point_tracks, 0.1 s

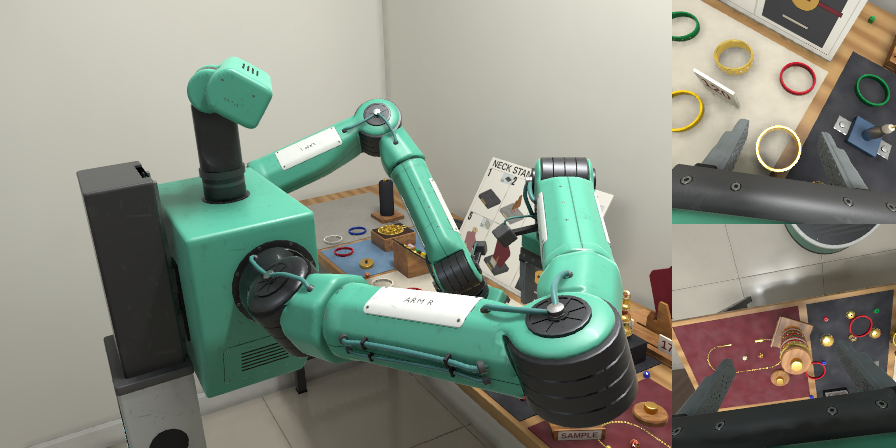R 337 134 952, 7 93 36, -42 -29 86, 110. L 335 196 1315, 51 49 71, 73 19 -65, 75. Base. Camera 732, -7 -93 -36
0: (557.9, 238.1, 0.910)
1: (585.9, 328.5, 0.897)
2: (524.5, 293.4, 1.008)
10: (472.7, 291.9, 1.230)
11: (512.9, 321.4, 1.284)
12: (472.7, 308.7, 1.346)
base: (0.000, 0.000, 0.000)

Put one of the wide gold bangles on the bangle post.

0: (557.6, 238.1, 0.910)
1: (585.9, 328.4, 0.896)
2: (524.4, 293.4, 1.008)
10: (472.0, 296.1, 1.232)
11: (512.1, 325.4, 1.286)
12: (472.1, 312.5, 1.348)
